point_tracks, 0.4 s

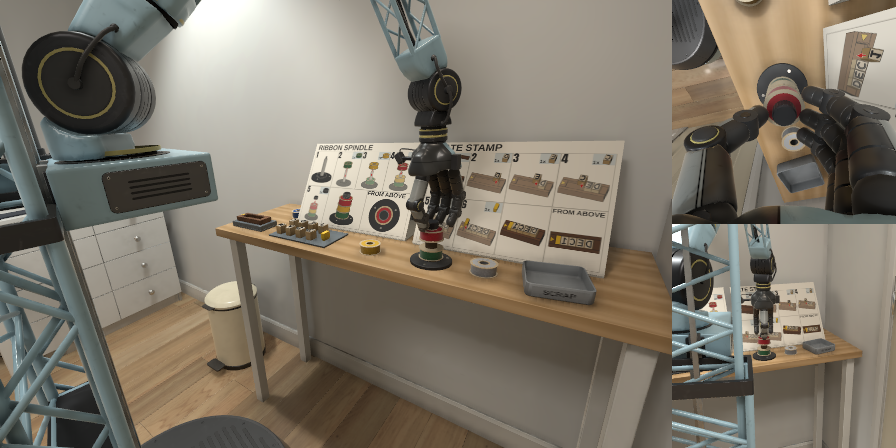R 226 -14 763, 9 94 33, 78 -27 57, 38, tips 0 -32 176, 30 29 178, 0 30 178, -30 29 178. Base. Camera 347, -6 -95 -31
0: (431.7, 166.4, 0.723)
1: (423.4, 220.5, 0.746)
2: (438.5, 214.1, 0.779)
3: (0.000, -0.032, 0.176)
4: (0.030, 0.029, 0.178)
5: (0.000, 0.030, 0.178)
6: (-0.030, 0.029, 0.178)
base: (0.000, 0.000, 0.000)

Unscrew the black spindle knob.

0: (430.1, 166.3, 0.728)
1: (418.0, 217.7, 0.771)
2: (443.6, 216.9, 0.757)
